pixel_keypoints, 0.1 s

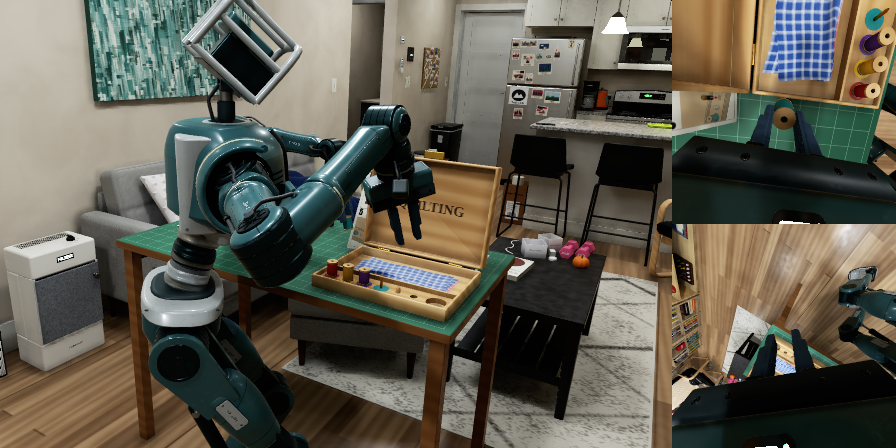R 128 18 959, 23 85 47, -95 31 -10, 22. L 32 -21 1618, 23 97 11, -59 23 -78, 28. Base. Camera 594, 3 -96 -29

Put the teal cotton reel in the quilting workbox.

R559424500 L512439460514503466523499459 B500500500
